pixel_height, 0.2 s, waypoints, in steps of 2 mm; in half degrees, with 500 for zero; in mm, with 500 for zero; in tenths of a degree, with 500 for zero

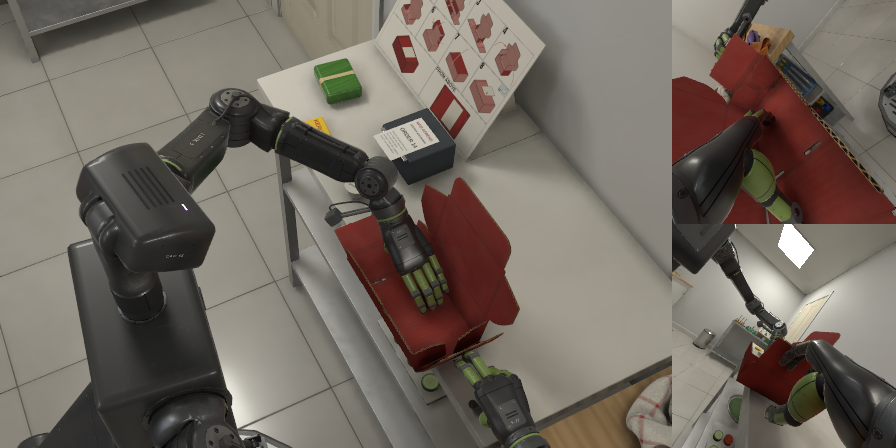R 194 1322 660, -30 65 70, -26 -76 60, 64, tips 15 7 125, 24 86 126, 6 86 125, -10 40 66, -21 39 59. L 107 1398 922, 16 99 4, -40 3 91, 96, tips 14 37 105, 21 -130 107, 4 -130 108, -13 -131 104, -31 -125 84. Base. Camera 2244, -2 80 60, 100 2 0

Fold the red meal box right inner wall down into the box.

R459366465507498504501t500500500i500500500m500501500r500501500l500500500 L402282412502500504500t505497503i500501501m503511506r500500500l500499499 B500500500
